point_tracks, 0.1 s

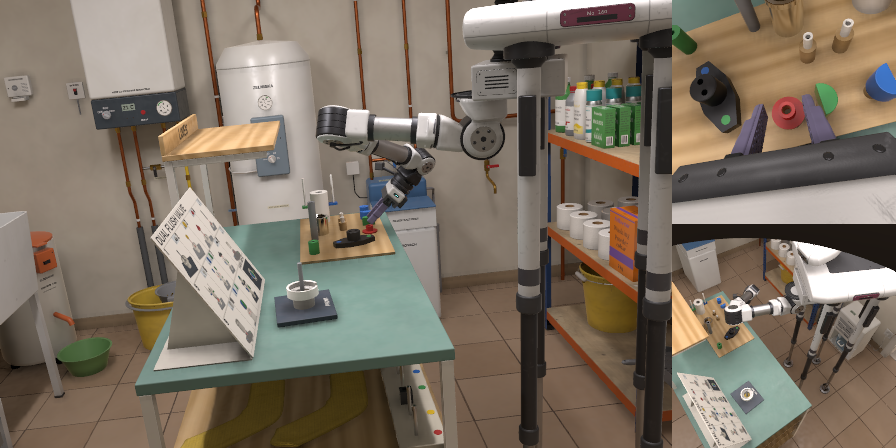R 108 -20 1908, -64 73 23, 3 -28 96, 42. Base. Camera 572, -10 -96 -28
0: (397.1, 186.6, 1.880)
1: (371.1, 219.2, 1.878)
2: (370.5, 213.5, 1.938)
base: (0.000, 0.000, 0.000)

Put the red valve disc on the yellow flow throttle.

0: (395.2, 192.3, 1.885)
1: (369.3, 224.8, 1.883)
2: (368.7, 219.1, 1.943)
